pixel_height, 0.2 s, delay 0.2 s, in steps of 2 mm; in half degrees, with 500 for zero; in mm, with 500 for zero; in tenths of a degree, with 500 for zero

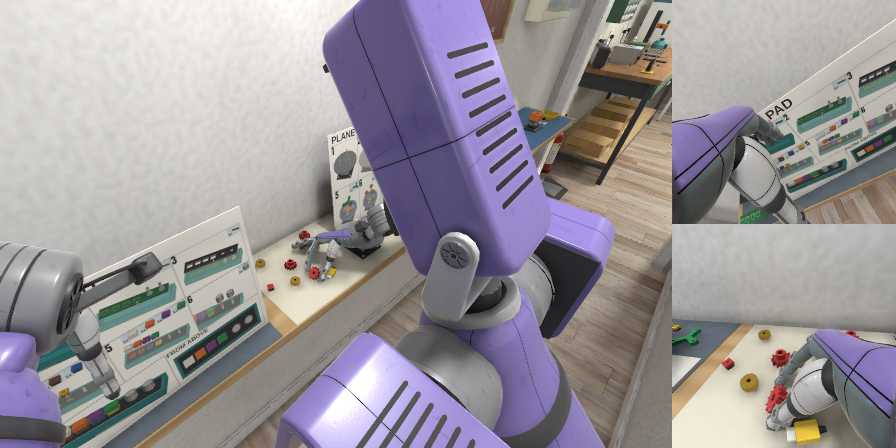R -36 642 645, -42 77 -48, -73 3 69, 74, tips 13 20 128, 22 65 127, 4 153 102, -18 145 98. L -276 370 227, 0 100 0, 76 0 -65, 96, tips 15 12 123, 21 -106 124, 4 -106 125, -13 -107 122. Base. Camera 1544, 2 61 80, 100 -3 0

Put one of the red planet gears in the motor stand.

R314268453511500491497t500502500i500496499m500500500r500500500 L087354587 B500500500
